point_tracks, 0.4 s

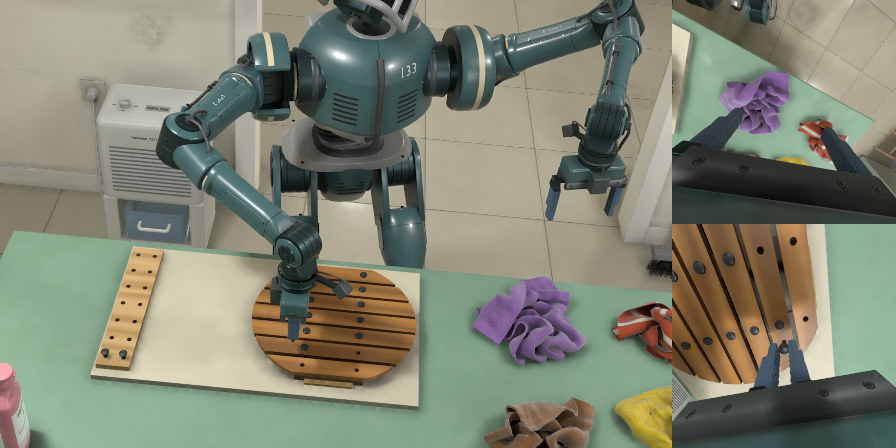R -77 192 1822, -7 75 66, -7 65 -75, 14. L 466 -25 1903, -6 75 66, 98 -7 18, 110. Base. Camera 2218, 6 -75 -66
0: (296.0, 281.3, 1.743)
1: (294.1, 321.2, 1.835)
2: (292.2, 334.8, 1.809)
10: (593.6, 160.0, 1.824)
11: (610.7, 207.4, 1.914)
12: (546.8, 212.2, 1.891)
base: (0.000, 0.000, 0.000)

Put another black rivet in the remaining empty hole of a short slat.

0: (350.5, 286.1, 1.745)
1: (345.9, 327.3, 1.834)
2: (345.0, 338.1, 1.813)
10: (593.7, 160.0, 1.824)
11: (610.7, 207.5, 1.914)
12: (546.8, 212.2, 1.891)
